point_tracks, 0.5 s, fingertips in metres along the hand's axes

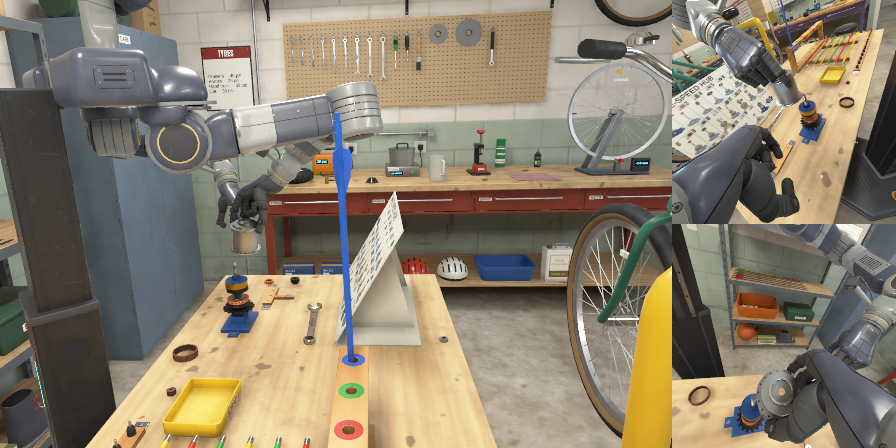R -217 6 1146, -17 98 -7, -84 -11 53, 42, tips 15 7 124, 15 84 124, 6 45 63, -10 43 56, -22 42 51. L -301 19 1322, -14 99 7, -74 -15 66, 17, tips 17 -25 107, 17 -70 108, 7 -43 74, -10 -40 66, -22 -39 60. Base. Camera 1393, -3 -97 -26
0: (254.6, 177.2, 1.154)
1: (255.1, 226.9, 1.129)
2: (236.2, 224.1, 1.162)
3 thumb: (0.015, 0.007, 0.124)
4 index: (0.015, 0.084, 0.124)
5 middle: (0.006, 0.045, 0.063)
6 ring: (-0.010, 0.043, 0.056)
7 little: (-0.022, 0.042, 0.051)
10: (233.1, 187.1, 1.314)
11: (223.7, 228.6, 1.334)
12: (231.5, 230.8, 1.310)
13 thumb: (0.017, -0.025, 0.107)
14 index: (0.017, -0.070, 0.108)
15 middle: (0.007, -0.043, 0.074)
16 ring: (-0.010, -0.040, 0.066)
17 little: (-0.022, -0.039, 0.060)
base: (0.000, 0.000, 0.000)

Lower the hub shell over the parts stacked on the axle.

0: (254.1, 176.7, 1.157)
1: (251.8, 226.0, 1.137)
2: (237.9, 223.7, 1.162)
3 thumb: (0.016, 0.023, 0.123)
4 index: (0.016, 0.071, 0.123)
6 ring: (-0.011, 0.043, 0.055)
10: (233.1, 187.0, 1.313)
11: (223.7, 228.6, 1.333)
12: (231.5, 230.7, 1.309)
15 middle: (0.007, -0.043, 0.075)
17 little: (-0.021, -0.039, 0.060)
